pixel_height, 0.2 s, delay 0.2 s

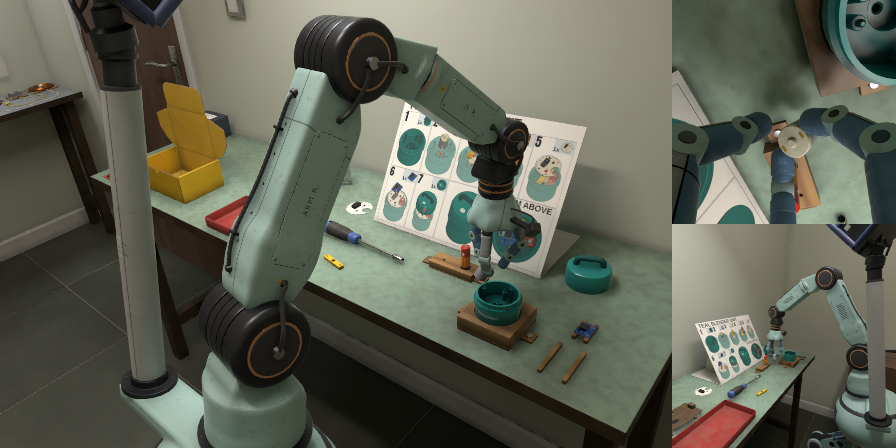R 232 623 890, 0 100 1, -100 0 0, 24, tips 0 -18 146, 19 10 147, -17 9 147. Base. Camera 687, -5 50 87, 99 10 0

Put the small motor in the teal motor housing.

R485255077499500494486t500499500i497500499m502500499 B500500500
